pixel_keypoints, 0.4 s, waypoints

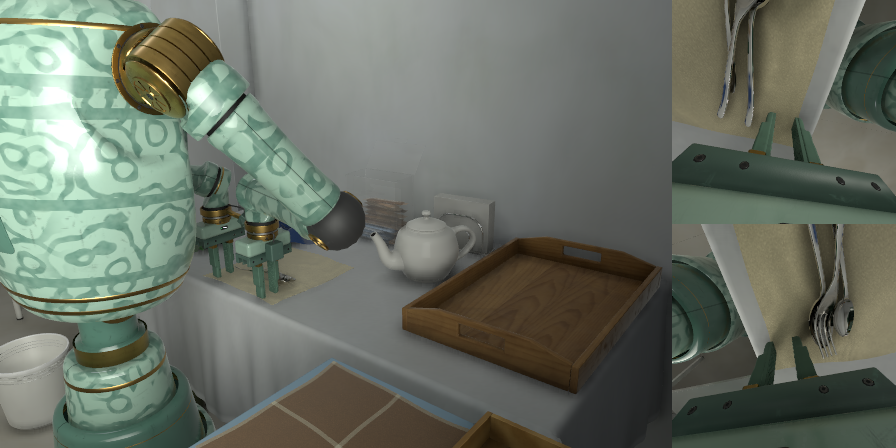R -145 138 1139, 4 95 31, 69 -25 68, 24. L -260 105 1245, 5 95 32, -69 26 -68, 24. Base. Camera 495, -5 -95 -31

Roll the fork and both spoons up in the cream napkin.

R426520502423604502439594502 L381498502379575501395566501 B500500500
